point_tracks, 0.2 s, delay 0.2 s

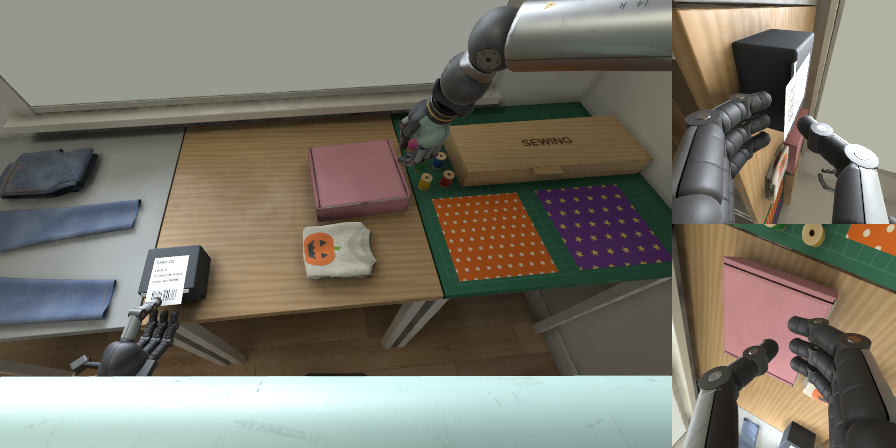R 166 -172 703, -17 25 95, 45 88 -15, 10, tips 0 -15 145, 23 13 146, 0 13 146, -23 13 147. L -365 181 626, 9 -63 77, 2 -77 -63, 26, tips 0 22 145, 23 -21 146, 0 -22 147, -23 -21 147. Base. Head 0 57. Camera 703, 0 -54 -84
0: (431.4, 118.6, 0.588)
1: (403.8, 143.1, 0.705)
2: (410.1, 153.9, 0.701)
3: (0.000, -0.015, 0.145)
4: (0.023, 0.013, 0.146)
5: (0.000, 0.013, 0.146)
6: (-0.023, 0.013, 0.147)
10: (120.8, 369.1, 0.533)
11: (153.7, 304.0, 0.611)
12: (161.5, 317.2, 0.640)
13: (0.000, 0.022, 0.145)
14: (0.023, -0.021, 0.146)
15: (0.000, -0.022, 0.147)
16: (-0.023, -0.021, 0.147)
base: (0.000, 0.000, 0.000)
head: (-0.001, 0.999)

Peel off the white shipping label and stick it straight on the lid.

0: (431.4, 118.7, 0.588)
1: (403.7, 143.0, 0.705)
2: (410.1, 154.0, 0.701)
3: (0.000, -0.015, 0.144)
10: (125.6, 361.1, 0.543)
11: (156.5, 297.3, 0.618)
12: (164.5, 310.2, 0.649)
13: (0.000, 0.023, 0.145)
14: (0.023, -0.020, 0.146)
15: (0.000, -0.021, 0.146)
